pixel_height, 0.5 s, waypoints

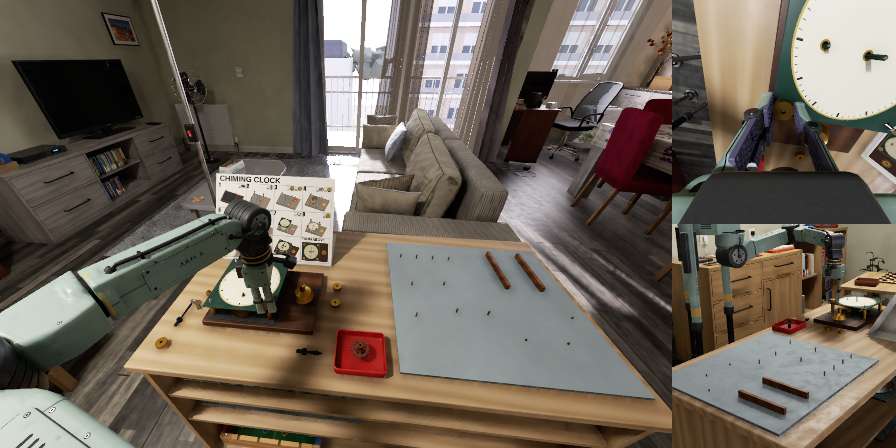R -174 513 415, 0 100 0, -9 0 100, 25. Base. Camera 606, 0 56 83, 100 0 0

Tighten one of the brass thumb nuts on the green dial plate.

R266300093501598500493 B500500500
